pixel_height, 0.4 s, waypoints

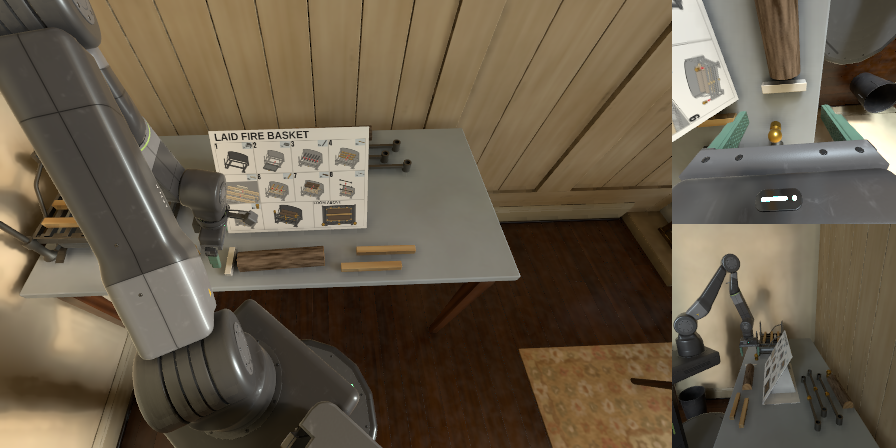R -302 707 404, -18 98 0, 5 0 -100, 101. Base. Camera 809, 0 83 55, 100 0 0

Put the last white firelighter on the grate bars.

R229259019499502500500 B500500500
